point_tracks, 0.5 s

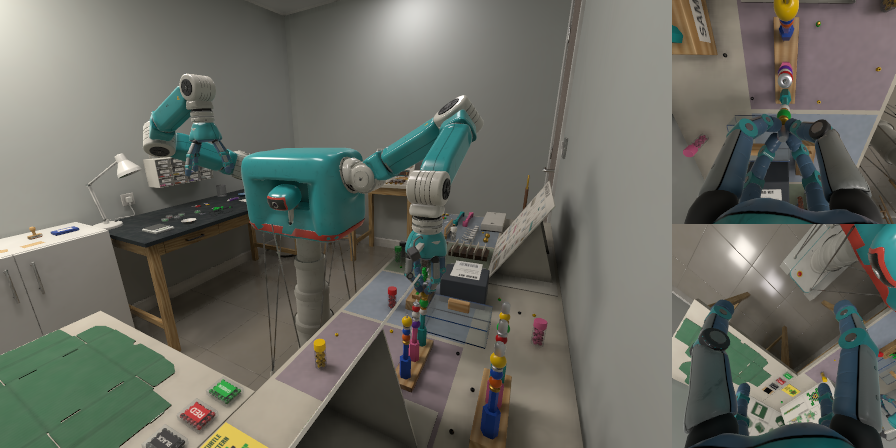R -360 -160 910, 5 95 30, 85 12 -52, 126, tips 0 -73 123, 72 0 123, 0 72 123, -72 0 123. L 191 134 681, 4 96 28, -97 11 -23, 10, tips 0 11 124, 13 0 123, 0 -13 123, -11 0 124. Base. Camera 496, -5 -95 -29
0: (203.0, 124.0, 0.875)
1: (194.4, 166.9, 0.948)
2: (227.1, 168.3, 0.872)
3: (0.000, -0.073, 0.123)
4: (0.072, 0.000, 0.123)
5: (0.000, 0.072, 0.123)
6: (-0.072, 0.000, 0.123)
10: (425.7, 232.1, 0.647)
11: (417.2, 286.0, 0.677)
12: (429.8, 283.8, 0.684)
13: (0.000, 0.011, 0.124)
14: (0.013, 0.000, 0.123)
15: (0.000, -0.013, 0.123)
16: (-0.011, 0.000, 0.124)
base: (0.000, 0.000, 0.000)

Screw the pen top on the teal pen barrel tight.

10: (426.1, 232.6, 0.647)
11: (419.1, 285.9, 0.680)
12: (427.8, 284.8, 0.683)
13: (0.000, 0.004, 0.120)
14: (0.003, 0.000, 0.118)
15: (0.000, -0.003, 0.119)
16: (0.001, 0.000, 0.118)
